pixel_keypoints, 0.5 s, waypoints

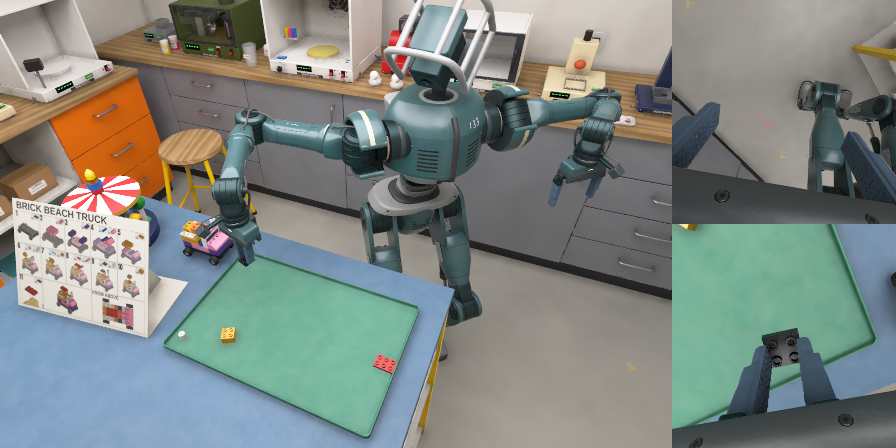R -234 83 1112, 5 75 66, -74 -41 53, 24. L 658 -75 1194, 6 75 65, -96 21 -16, 110. Base. Camera 906, -5 -75 -66

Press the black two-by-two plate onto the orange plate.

R353436580369491580360486569 L747404500 B500500500
